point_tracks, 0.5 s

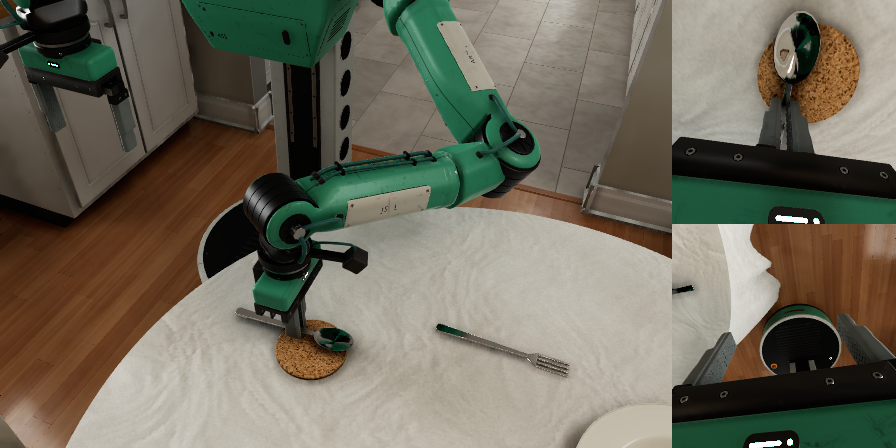R -328 -125 787, 0 75 66, -92 -26 29, 110. L -57 143 828, 4 76 65, -38 61 -69, 7. Camera 673, 0 -75 -66
0: (63.5, 44.8, 0.707)
1: (130.1, 140.4, 0.768)
2: (52.8, 119.5, 0.806)
10: (286.4, 263.0, 0.750)
11: (290.4, 330.9, 0.819)
12: (298.7, 316.9, 0.838)

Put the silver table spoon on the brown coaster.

0: (63.5, 44.9, 0.708)
1: (130.1, 140.6, 0.768)
2: (52.7, 119.7, 0.806)
10: (286.0, 262.8, 0.750)
11: (288.3, 334.6, 0.813)
12: (300.9, 313.3, 0.842)
